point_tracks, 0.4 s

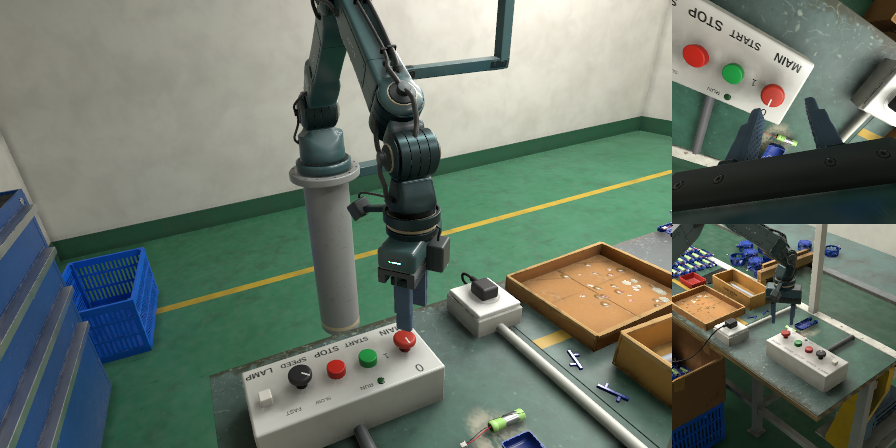R 105 116 565, 9 89 44, 49 -42 76, 48. Camera 490, -9 -89 -44
0: (410.6, 230.3, 0.512)
1: (402.4, 322.6, 0.539)
2: (419.4, 294.0, 0.590)

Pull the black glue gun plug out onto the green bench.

0: (438.2, 213.8, 0.541)
1: (421.7, 302.3, 0.569)
2: (449.8, 276.7, 0.618)
